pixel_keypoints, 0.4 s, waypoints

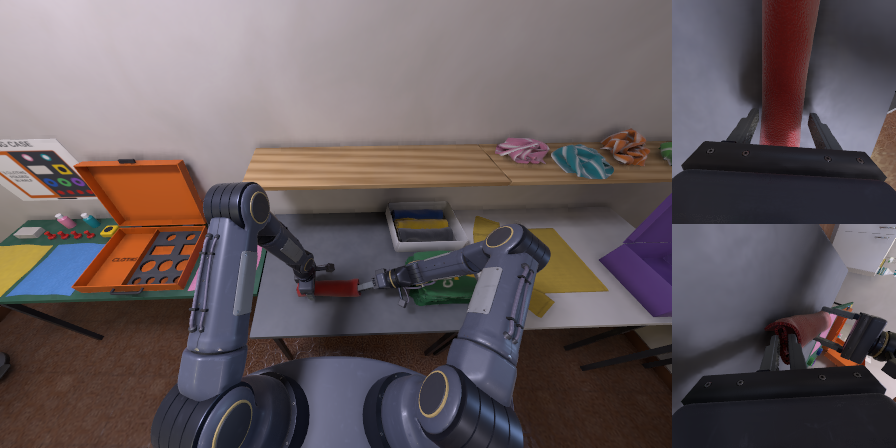R 97 245 861, -82 36 45, -55 -25 -80, 12. L -89 245 866, 11 61 78, -1 79 -61, 71. Base. Head 0 48. Camera 843, 0 -67 -74

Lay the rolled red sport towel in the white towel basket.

R553582500525594495523593505 L470575513475609517477581507 B500500500 E501500
